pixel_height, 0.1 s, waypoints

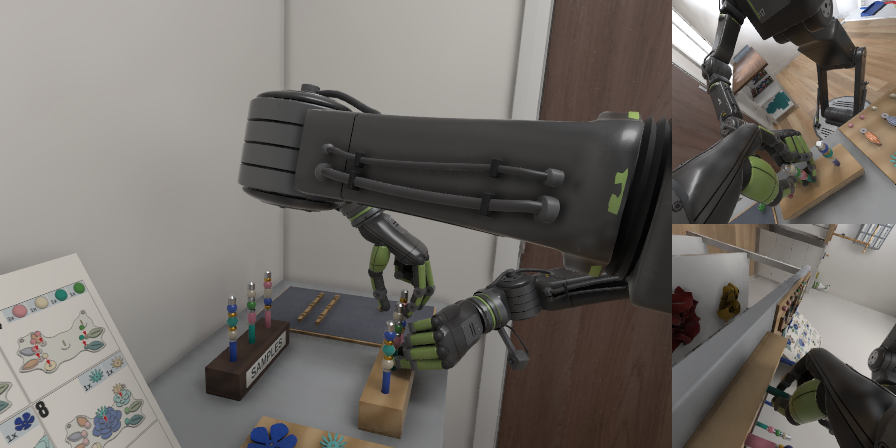R 104 334 585, -89 37 27, -29 0 -96, 0, tips 17 35 124, 17 56 126, 7 45 63, -10 43 56, -22 42 51. L 100 251 588, -1 100 -1, -94 0 33, 20, tips 15 -30 124, 24 -65 125, 6 -65 125, -10 -41 61, -21 -39 56. Base. Camera 404, 1 21 98, 100 -3 0

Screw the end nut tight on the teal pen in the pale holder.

R396355070499500499500t502514495i501486495m500500500r500500500l501499500 L397304153501403501501t500500500i500499500m500500500r500501505l500500502 B501500500
